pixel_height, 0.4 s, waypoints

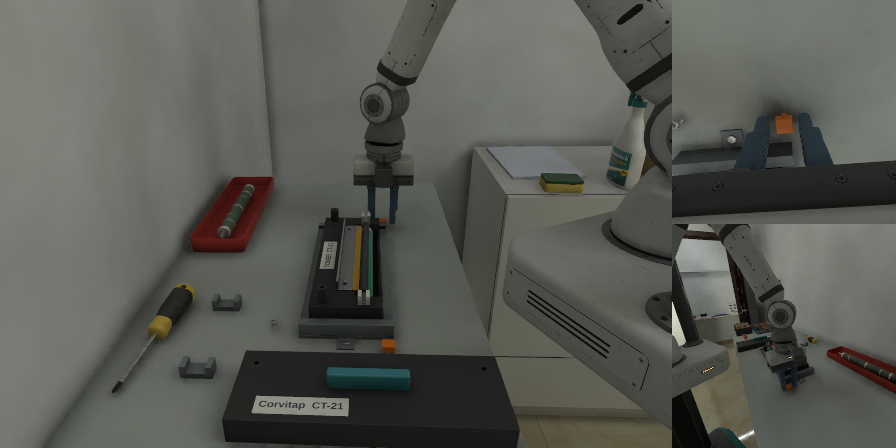R 81 398 875, 0 100 0, 100 0 -7, 28. Base. Camera 422, -1 43 90, 100 2 0

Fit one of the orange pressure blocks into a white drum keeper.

R381216024500500500482
